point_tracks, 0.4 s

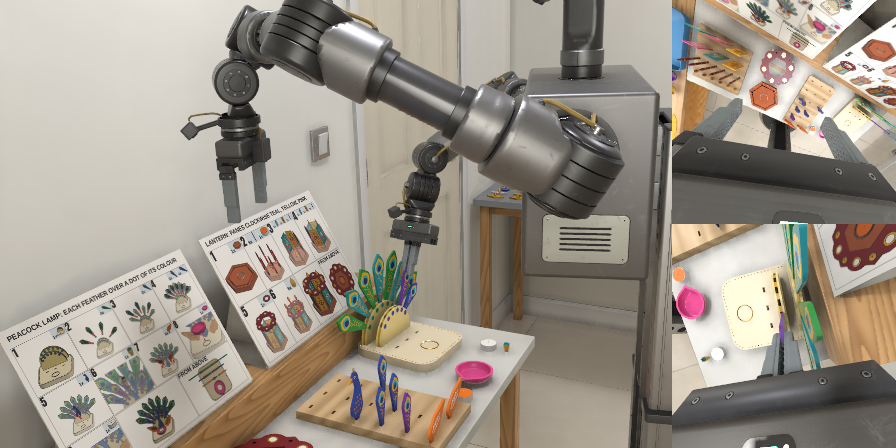R 178 115 1829, -18 98 -4, -81 -13 58, 4. L -149 -31 1247, 6 95 29, 27 -30 92, 110. Base. Camera 1571, -6 -95 -29
0: (415.4, 221.8, 1.834)
1: (411.0, 270.1, 1.822)
2: (402.7, 268.5, 1.836)
10: (239.8, 134.3, 1.212)
11: (260.8, 194.3, 1.307)
12: (231.9, 215.6, 1.187)
base: (0.000, 0.000, 0.000)

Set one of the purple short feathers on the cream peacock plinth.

0: (415.2, 224.1, 1.832)
1: (410.0, 272.3, 1.822)
2: (403.0, 270.9, 1.834)
10: (240.3, 133.9, 1.211)
11: (261.3, 194.0, 1.306)
12: (232.4, 215.3, 1.187)
